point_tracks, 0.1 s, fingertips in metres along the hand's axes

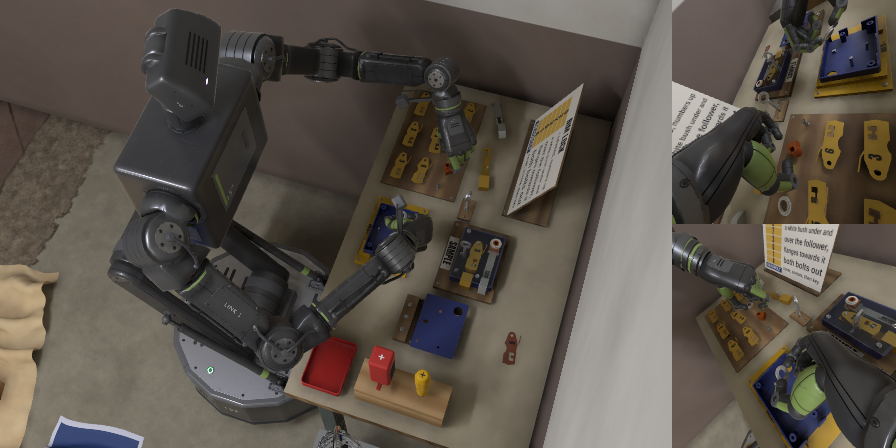R 147 -16 1902, -36 -27 90, 93 -10 34, 9, tips 18 29 106, 18 64 108, 6 43 69, -10 41 61, -22 40 55. L 268 -151 1997, 7 46 88, -32 -83 46, 19, tips 17 -23 106, 17 -71 107, 6 -43 74, -10 -40 66, -21 -39 59. Base. Camera 1755, -7 -47 -88
0: (424.2, 230.6, 1.795)
1: (394.3, 216.7, 1.897)
2: (406.1, 215.4, 1.907)
3 thumb: (0.018, 0.029, 0.106)
4 index: (0.018, 0.064, 0.108)
5 middle: (0.006, 0.043, 0.069)
6 ring: (-0.010, 0.041, 0.061)
7 little: (-0.022, 0.040, 0.055)
10: (450.7, 130.7, 1.892)
11: (445.1, 152.6, 2.006)
12: (451.3, 165.7, 1.988)
13 thumb: (0.017, -0.023, 0.106)
14 index: (0.017, -0.071, 0.107)
15 middle: (0.006, -0.043, 0.074)
16 ring: (-0.010, -0.040, 0.066)
17 little: (-0.021, -0.039, 0.059)
base: (0.000, 0.000, 0.000)

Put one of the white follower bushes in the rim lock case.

0: (422.6, 225.3, 1.795)
1: (394.4, 219.1, 1.903)
2: (405.3, 217.0, 1.911)
3 thumb: (0.017, 0.030, 0.106)
4 index: (0.018, 0.060, 0.107)
5 middle: (0.006, 0.043, 0.068)
6 ring: (-0.010, 0.041, 0.062)
7 little: (-0.021, 0.040, 0.055)
10: (450.6, 130.7, 1.892)
11: (445.0, 152.6, 2.007)
12: (451.3, 165.8, 1.988)
13 thumb: (0.017, -0.023, 0.107)
14 index: (0.017, -0.070, 0.107)
15 middle: (0.006, -0.043, 0.073)
